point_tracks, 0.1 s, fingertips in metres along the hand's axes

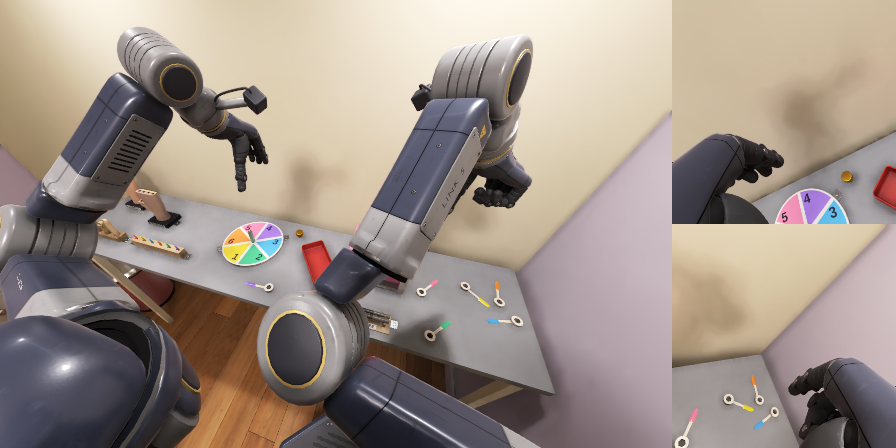R 237 -28 406, -1 73 68, 92 -26 29, 71, tips 15 -12 123, 15 105 124, 7 44 75, -10 40 66, -21 39 59. L -186 -118 503, 0 73 68, -14 68 -72, 96, tips 15 12 123, 21 -106 124, 4 -106 125, -13 -107 122, -28 -104 102. Base. Camera 653, 0 -73 -68
0: (499.5, 143.4, 0.324)
1: (446.0, 214.0, 0.393)
2: (483.9, 201.8, 0.419)
3 thumb: (0.015, -0.012, 0.123)
4 index: (0.015, 0.105, 0.124)
5 middle: (0.007, 0.044, 0.075)
6 ring: (-0.010, 0.040, 0.066)
7 little: (-0.021, 0.039, 0.059)
10: (235.8, 113.6, 0.421)
11: (240.7, 184.8, 0.461)
12: (261.7, 158.4, 0.545)
13 thumb: (0.015, 0.012, 0.123)
14 index: (0.021, -0.106, 0.124)
15 middle: (0.004, -0.106, 0.125)
16 ring: (-0.013, -0.107, 0.122)
17 little: (-0.028, -0.104, 0.102)
base: (0.000, 0.000, 0.000)

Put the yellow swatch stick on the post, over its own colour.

0: (504.7, 135.6, 0.328)
1: (454.0, 204.9, 0.401)
2: (482.2, 195.2, 0.423)
3 thumb: (0.015, 0.000, 0.124)
4 index: (0.015, 0.088, 0.121)
6 ring: (-0.010, 0.040, 0.067)
10: (235.8, 113.6, 0.421)
11: (240.7, 184.7, 0.461)
12: (261.7, 158.4, 0.545)
